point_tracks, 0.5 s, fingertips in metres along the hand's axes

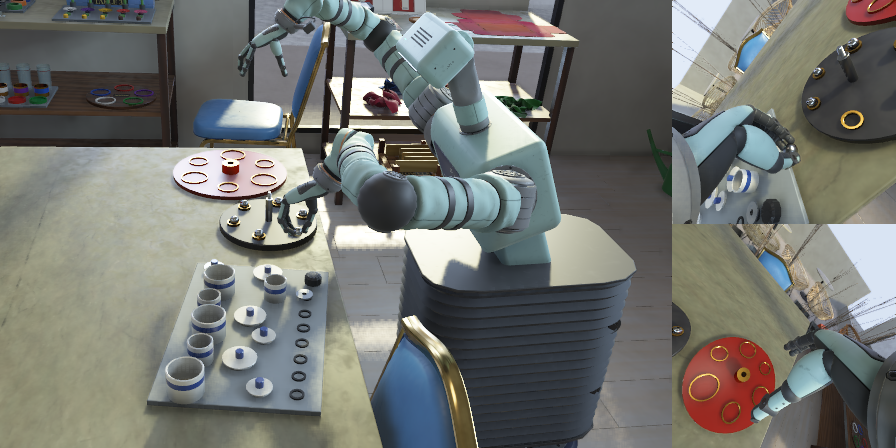R -172 -360 1667, -7 88 48, -99 2 -17, 81, tips 13 -10 103, 18 89 104, 3 90 105. L -77 8 1419, -7 88 47, 99 1 13, 13, tips 13 -26 104, 18 -51 106, 3 -52 105. Base. Camera 765, 7 -88 -48
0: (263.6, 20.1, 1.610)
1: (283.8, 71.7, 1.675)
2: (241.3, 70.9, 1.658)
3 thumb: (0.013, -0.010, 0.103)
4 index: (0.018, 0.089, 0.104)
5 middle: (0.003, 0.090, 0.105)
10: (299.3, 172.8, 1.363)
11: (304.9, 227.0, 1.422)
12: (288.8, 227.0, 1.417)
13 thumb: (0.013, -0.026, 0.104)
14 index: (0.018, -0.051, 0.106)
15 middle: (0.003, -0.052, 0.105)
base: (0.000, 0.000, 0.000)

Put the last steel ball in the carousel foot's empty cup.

0: (263.6, 20.1, 1.610)
1: (283.8, 71.8, 1.676)
2: (241.3, 71.0, 1.659)
10: (297.1, 162.4, 1.441)
11: (299.5, 214.2, 1.499)
12: (290.2, 213.7, 1.498)
13 thumb: (0.014, -0.037, 0.101)
14 index: (0.017, -0.044, 0.103)
15 middle: (0.003, -0.048, 0.104)
